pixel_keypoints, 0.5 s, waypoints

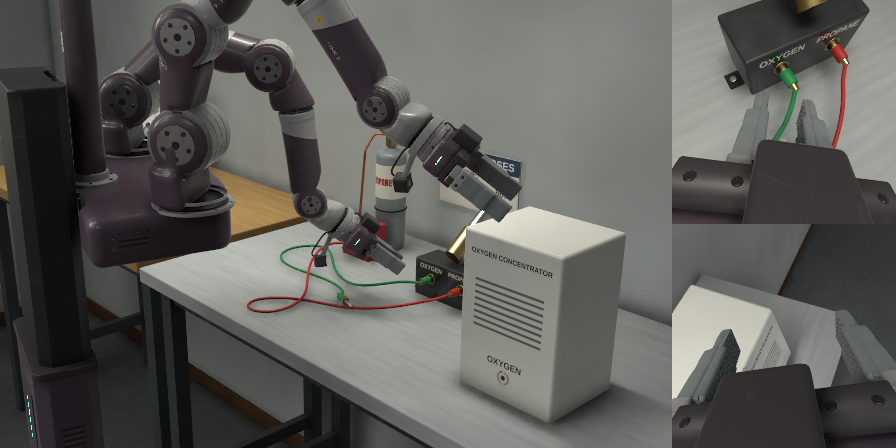R 242 -36 1266, 78 63 -7, -33 31 -89, 94. L 122 78 1804, 78 56 28, 7 36 -93, 30. Base. Camera 742, 0 -95 -32

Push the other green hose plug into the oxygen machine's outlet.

R602384500673445500660479500 L493496533527563505539551502 B500500500
